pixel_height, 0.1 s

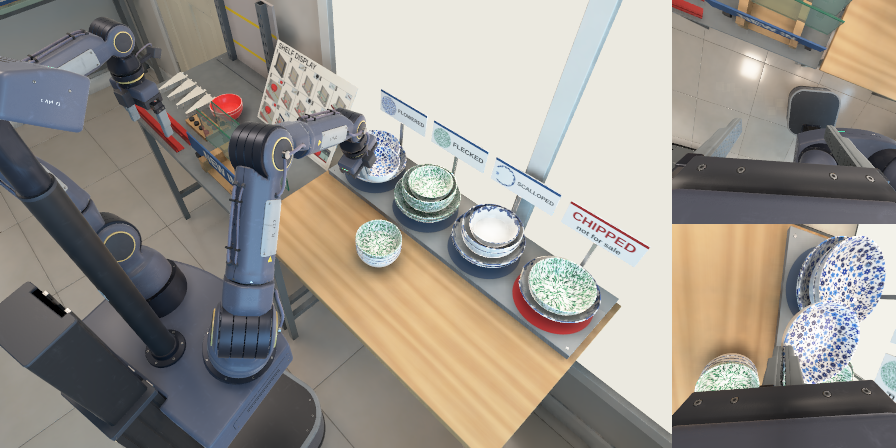R 31 899 906, 19 95 25, 55 -31 77, 3. L -492 701 906, 0 100 0, 83 0 -56, 110. Base. Camera 1084, -4 78 63, 100 5 0

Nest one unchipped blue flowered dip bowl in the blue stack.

R365157187501492500497 L150122383 B500500500
